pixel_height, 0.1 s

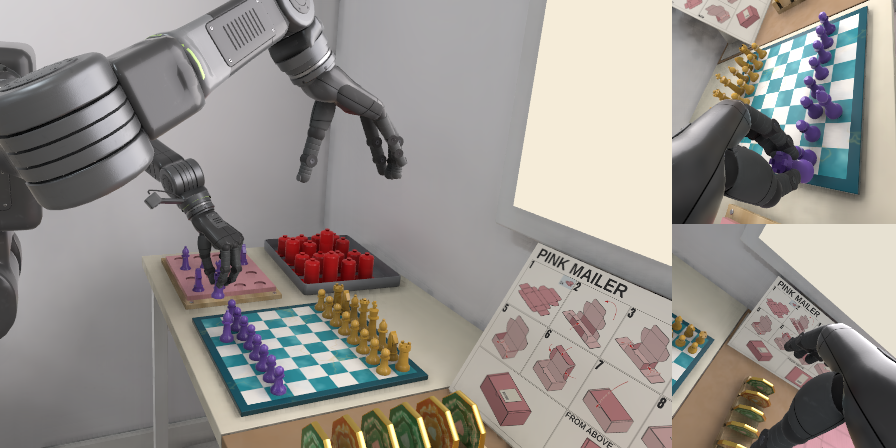R 25 153 770, 4 100 2, 91 -5 42, 96, tips 15 -12 123, 21 106 124, 4 106 125, -13 107 122, -28 104 102. L -206 472 1142, 4 100 -2, -87 5 49, 8, tips 15 -35 124, 24 -57 125, 6 -59 125, -10 -41 58, -21 -40 53. Base. Camera 565, 2 28 96, 100 -7 0

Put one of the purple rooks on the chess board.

R345170412t500500500 L213292073500500500492t501484495i498508497m500509496r499500499l500500499 B500500500
